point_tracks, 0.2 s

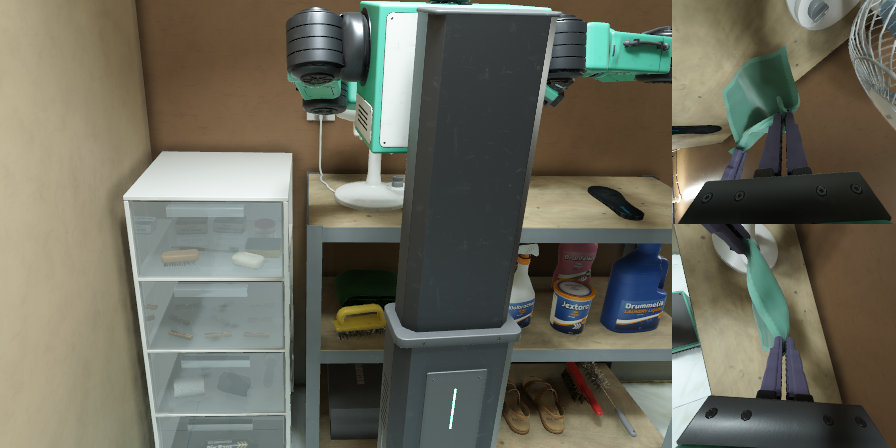R 457 -255 1442, -44 59 67, 29 -61 73, 4. L 299 -244 1410, 18 32 93, -80 -50 33, 4. Camera 1350, 3 -92 -39
0: (546.0, 88.2, 1.361)
1: (513.1, 125.8, 1.433)
2: (513.7, 121.2, 1.451)
10: (455.2, 100.6, 1.298)
11: (450.2, 123.5, 1.414)
12: (458.7, 127.8, 1.406)

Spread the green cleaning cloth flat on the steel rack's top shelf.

0: (548.0, 94.0, 1.400)
1: (513.6, 125.7, 1.483)
2: (514.6, 121.5, 1.496)
10: (453.5, 110.0, 1.349)
11: (451.4, 123.6, 1.467)
12: (458.3, 127.0, 1.461)
